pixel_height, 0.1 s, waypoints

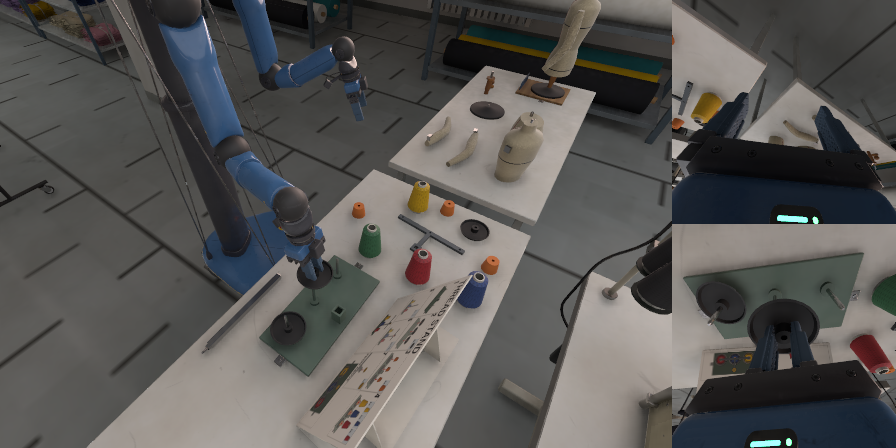R -65 737 515, 18 98 -10, 53 -1 85, 21. L 86 659 1183, 30 95 -5, 16 0 99, 94. Base. Camera 884, -1 74 68, 100 1 0

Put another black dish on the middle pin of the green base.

R311278127499501500489 L360109225 B500500500
